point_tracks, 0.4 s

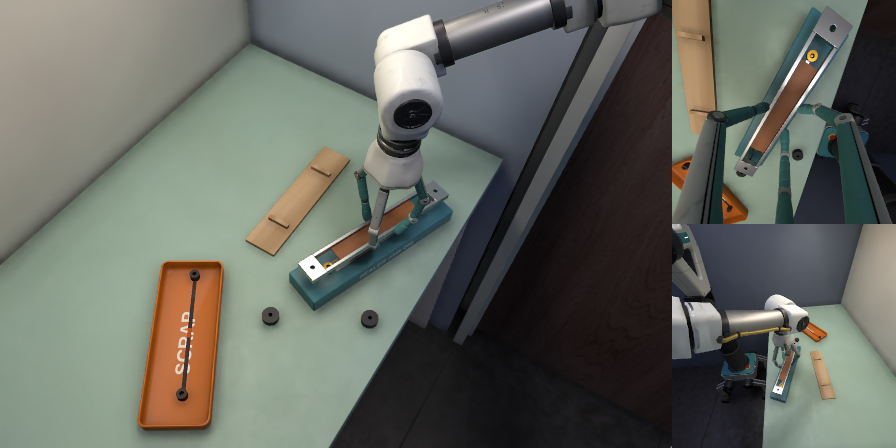R 74 6 985, -5 58 82, 62 66 -43, 47, tips 0 -32 204, 24 16 205, -24 16 205. Base. Camera 881, 5 -57 -82
0: (389.6, 180.2, 0.887)
1: (367.0, 213.4, 0.999)
2: (393.6, 240.6, 0.971)
3: (0.000, -0.032, 0.204)
4: (0.024, 0.016, 0.205)
5: (-0.024, 0.016, 0.205)
base: (0.000, 0.000, 0.000)

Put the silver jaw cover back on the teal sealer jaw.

0: (388.7, 185.5, 0.896)
1: (369.4, 220.7, 1.005)
2: (389.8, 241.7, 0.983)
3: (0.000, -0.019, 0.202)
4: (0.019, 0.007, 0.203)
5: (-0.019, 0.006, 0.203)
